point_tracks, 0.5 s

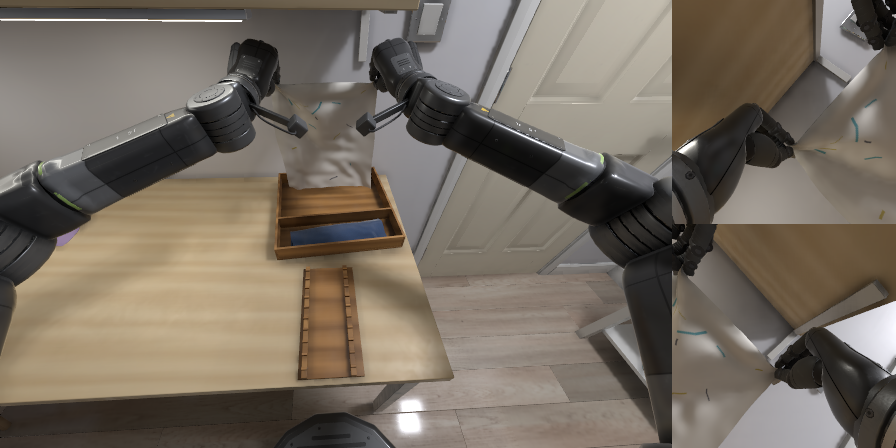R 88 -312 505, -8 -30 95, -31 -90 -31, 0, tips 15 40 125, 21 53 126, 4 49 127, -12 47 122, -28 49 110. L -134 -300 492, -7 -30 95, -24 93 27, 0, tips 14 -38 125, 23 -50 126, 3 -50 126, -12 -47 122, -28 -49 109. Base. Head -3 36. Camera 497, 1 -69 -72
0: (393.4, 57.1, 0.391)
1: (376.8, 83.1, 0.508)
2: (374.4, 73.0, 0.502)
3: (0.015, 0.040, 0.125)
4: (0.021, 0.053, 0.126)
5: (0.004, 0.049, 0.127)
6: (-0.012, 0.047, 0.122)
7: (-0.028, 0.049, 0.110)
10: (257.4, 58.9, 0.378)
11: (270.5, 85.0, 0.495)
12: (272.1, 74.6, 0.489)
13: (0.014, -0.038, 0.125)
14: (0.023, -0.050, 0.126)
15: (0.003, -0.050, 0.126)
16: (-0.012, -0.047, 0.122)
17: (-0.028, -0.049, 0.109)
base: (0.000, 0.000, 0.000)
head: (-0.053, 0.629)

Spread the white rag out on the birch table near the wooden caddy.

0: (393.9, 55.8, 0.389)
1: (377.2, 81.6, 0.506)
2: (374.9, 71.4, 0.500)
3: (0.016, 0.054, 0.121)
4: (0.020, 0.045, 0.123)
5: (0.005, 0.044, 0.124)
6: (-0.012, 0.047, 0.121)
10: (257.0, 57.8, 0.376)
11: (270.3, 83.6, 0.493)
12: (271.9, 73.1, 0.487)
13: (0.016, -0.052, 0.120)
14: (0.021, -0.041, 0.122)
15: (0.004, -0.048, 0.125)
head: (-0.053, 0.631)
